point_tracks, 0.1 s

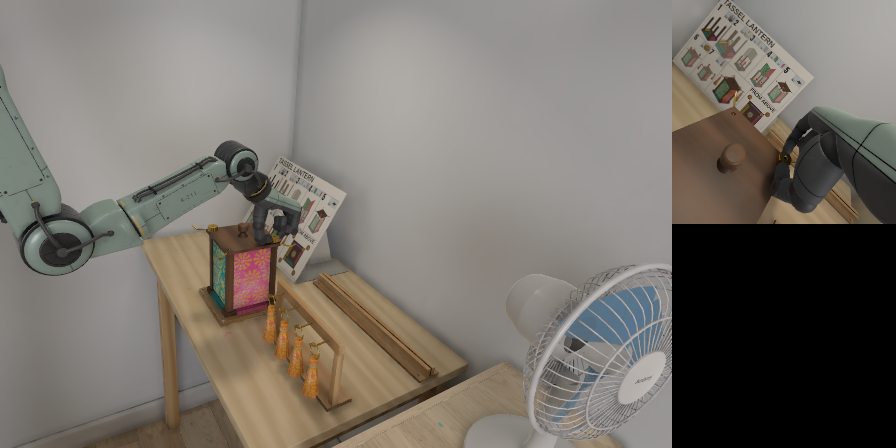R -149 43 1066, -8 90 42, 69 -25 68, 8, tips 22 37 128, 24 74 131, 8 54 76, -14 52 68. Base. Camera 660, 10 -92 -39
0: (275.5, 195.0, 1.015)
1: (269.8, 242.0, 1.056)
2: (278.8, 238.8, 1.075)
3: (0.022, 0.037, 0.128)
4: (0.024, 0.074, 0.131)
5: (0.008, 0.054, 0.076)
6: (-0.014, 0.052, 0.068)
base: (0.000, 0.000, 0.000)

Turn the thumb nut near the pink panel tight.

0: (274.4, 195.3, 1.016)
1: (270.3, 241.8, 1.060)
2: (277.8, 240.3, 1.070)
3: (0.023, 0.040, 0.127)
4: (0.025, 0.069, 0.129)
